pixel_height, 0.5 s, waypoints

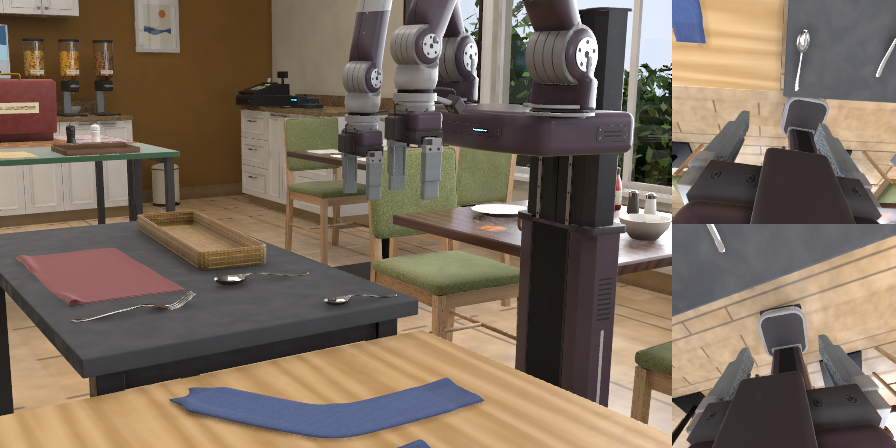R 51 234 1641, 0 100 0, -42 -1 91, 94. L 125 182 1321, 0 100 0, -42 -1 91, 94. Base. Camera 372, 0 18 98, 100 0 0

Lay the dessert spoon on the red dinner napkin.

R357190136500500499500 L407187188500500499500 B594422542
